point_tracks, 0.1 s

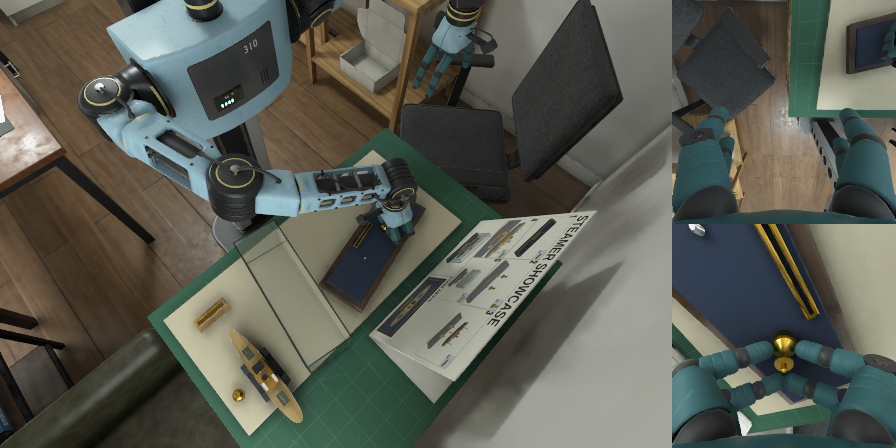R 140 3 923, 10 40 91, -42 -81 40, 18, tips 19 -17 109, 19 17 109, -19 7 110, -19 -7 109. L 242 -344 840, 0 44 90, -72 62 -30, 112, tips 19 66 131, 19 -66 131, -19 -66 131, -19 66 131. Base. Camera 1687, 0 -44 -90
0: (393.4, 202.5, 0.814)
1: (394.7, 230.3, 0.916)
2: (387.4, 217.9, 0.931)
3: (0.019, -0.017, 0.109)
4: (0.019, 0.017, 0.109)
5: (-0.019, 0.007, 0.110)
6: (-0.019, -0.007, 0.109)
10: (456.9, 23.1, 0.732)
11: (422.4, 86.6, 0.820)
12: (459.1, 57.9, 0.860)
13: (0.019, 0.066, 0.131)
14: (0.019, -0.066, 0.131)
15: (-0.019, -0.066, 0.131)
16: (-0.019, 0.066, 0.131)
base: (0.000, 0.000, 0.000)

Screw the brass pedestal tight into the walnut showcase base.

0: (393.7, 202.4, 0.814)
1: (394.0, 229.4, 0.917)
2: (388.7, 219.0, 0.929)
3: (0.019, -0.014, 0.108)
4: (0.019, 0.012, 0.106)
5: (-0.019, 0.004, 0.107)
6: (-0.019, -0.005, 0.107)
10: (456.9, 23.1, 0.733)
11: (422.5, 86.6, 0.820)
12: (459.2, 57.9, 0.860)
